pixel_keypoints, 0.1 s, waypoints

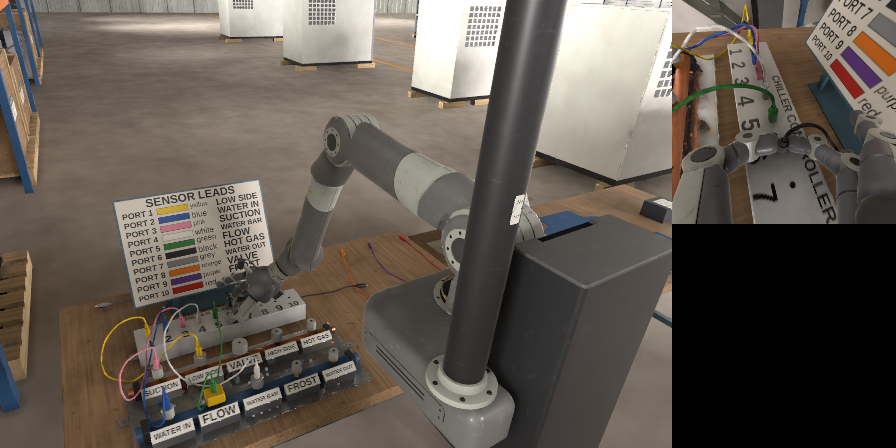R -302 238 1340, -78 59 23, -13 -51 85, 7, tips 0 -17 157, 30 94 177, 0 12 159, -30 94 176. Base. Camera 898, 3 -89 -45

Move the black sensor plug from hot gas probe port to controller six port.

R423589499391633493392617505t500491502i500530481m500512501r500526485 B500500500
